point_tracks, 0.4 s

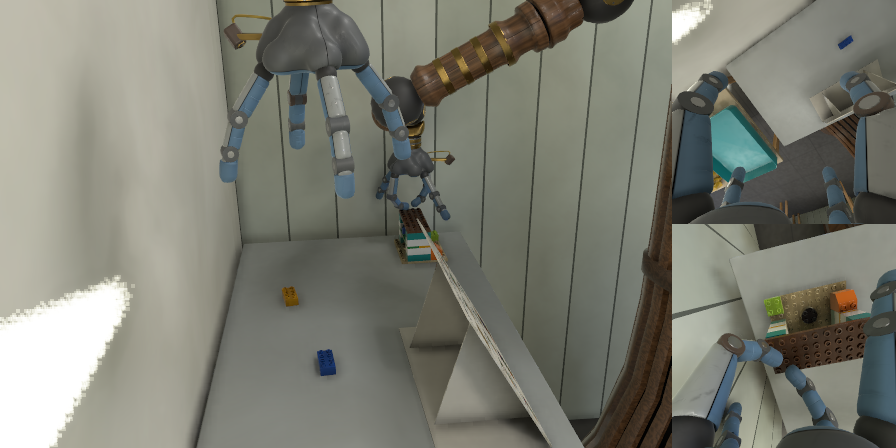R 213 -48 1885, 4 93 37, -81 25 -53, 13, tips 0 -16 163, 144 0 159, 0 16 163, -128 9 171. L -22 -81 805, 5 93 37, -29 -34 90, 195, tips 0 110 179, 110 0 179, 0 -110 179, -110 0 179. Camera 769, -5 -93 -37
0: (409.4, 166.3, 1.840)
1: (413.4, 205.0, 1.894)
2: (404.8, 207.7, 1.876)
3: (0.000, -0.016, 0.163)
4: (0.144, 0.000, 0.159)
5: (0.000, 0.016, 0.163)
6: (-0.128, 0.009, 0.171)
10: (311.1, 56.6, 0.761)
11: (296.4, 137.0, 0.902)
12: (343.2, 181.6, 0.709)
13: (0.000, 0.110, 0.179)
14: (0.110, 0.000, 0.179)
15: (0.000, -0.110, 0.179)
16: (-0.110, 0.000, 0.179)

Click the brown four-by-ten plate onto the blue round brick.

0: (409.3, 172.9, 1.854)
1: (413.7, 211.2, 1.906)
2: (404.9, 213.9, 1.890)
3: (0.000, -0.016, 0.162)
4: (0.147, 0.000, 0.157)
6: (-0.149, -0.003, 0.155)
10: (310.0, 56.3, 0.763)
11: (295.8, 136.6, 0.904)
12: (341.8, 180.8, 0.711)
